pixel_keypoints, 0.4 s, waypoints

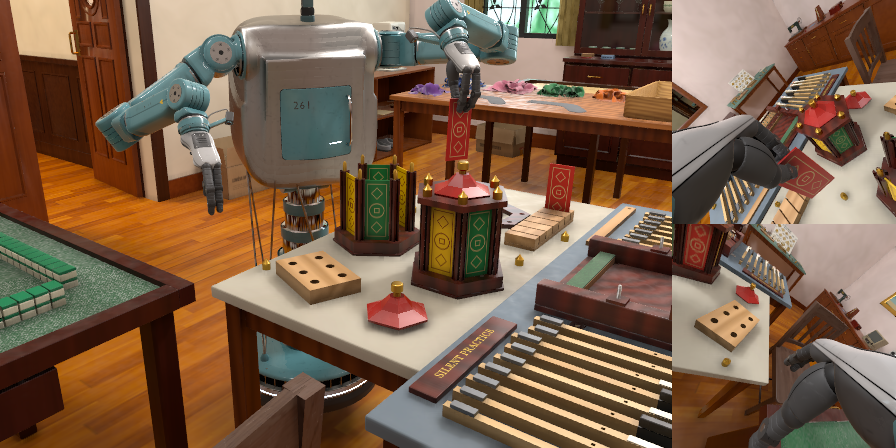R -257 -52 1297, 1 94 35, 35 32 -88, 96, tips 15 -12 123, 21 106 124, 4 106 125. L 272 -259 1373, -2 96 28, -43 -26 86, 0, tips 15 -40 124, 21 -54 126, 4 -54 125. Base. Camera 544, -1 -94 -34

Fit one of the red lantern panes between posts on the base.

R371376500371450500381473500 L577230474571317469579317472t501493497i499505497m500504498 B500500500
